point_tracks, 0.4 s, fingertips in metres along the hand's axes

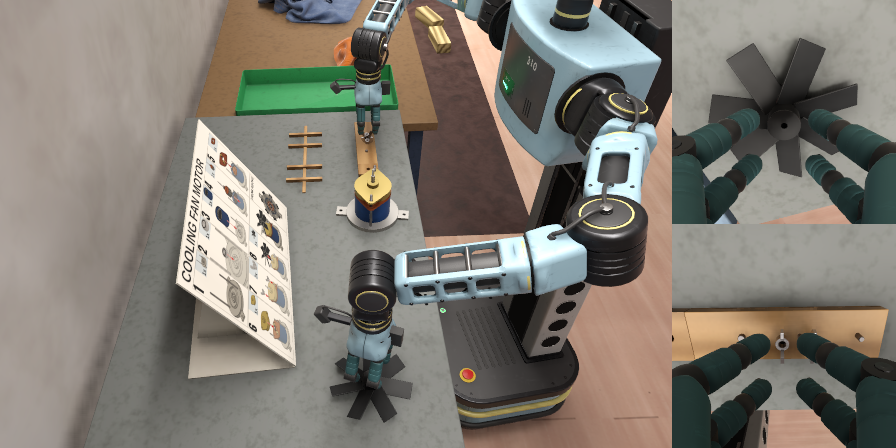R 81 -253 1382, 3 70 71, -2 -71 70, 17, tips 18 -17 131, 19 17 131, -19 17 131, -19 -17 131. L 58 237 899, 3 71 70, 34 -67 66, 32, tips 19 24 131, 19 -24 131, -19 -24 131, -19 24 131. Base. Camera 866, -3 -71 -70
0: (367.2, 82.7, 1.296)
1: (366.9, 128.6, 1.369)
2: (366.0, 120.2, 1.395)
3 thumb: (0.018, -0.017, 0.131)
4 index: (0.019, 0.017, 0.131)
5 middle: (-0.019, 0.017, 0.131)
6 ring: (-0.019, -0.017, 0.131)
10: (370.6, 323.3, 0.815)
11: (374.1, 352.3, 0.916)
12: (364.8, 378.6, 0.882)
13 thumb: (0.019, 0.024, 0.131)
14 index: (0.019, -0.024, 0.131)
15 middle: (-0.019, -0.024, 0.131)
16 ring: (-0.019, 0.024, 0.131)
base: (0.000, 0.000, 0.000)

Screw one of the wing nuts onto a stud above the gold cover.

0: (367.0, 85.2, 1.300)
1: (366.8, 130.8, 1.372)
2: (365.9, 122.4, 1.398)
3 thumb: (0.018, -0.016, 0.131)
10: (370.8, 323.1, 0.815)
11: (374.2, 352.1, 0.916)
12: (364.9, 378.3, 0.882)
